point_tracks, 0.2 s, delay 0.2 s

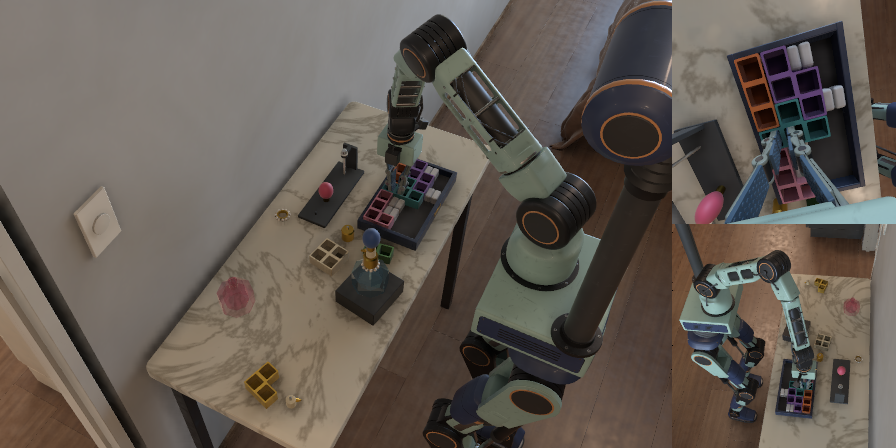R 155 -93 1825, 1 64 77, 88 35 -31, 13. Base. Camera 1395, -2 -64 -77
0: (398.1, 153.2, 1.733)
1: (389.6, 184.7, 1.830)
2: (401.3, 189.0, 1.820)
base: (0.000, 0.000, 0.000)

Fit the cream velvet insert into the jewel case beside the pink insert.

0: (397.9, 153.3, 1.733)
1: (388.2, 184.2, 1.831)
2: (402.6, 189.5, 1.819)
